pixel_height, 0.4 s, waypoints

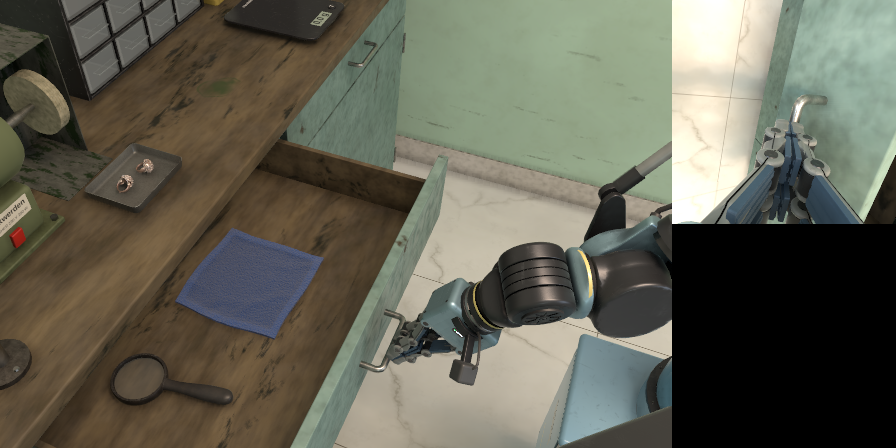R 97 790 539, -52 82 23, -75 -57 33, 0. Camera 868, 0 71 70, 100 0 0

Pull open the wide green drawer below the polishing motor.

R405341086500500501515
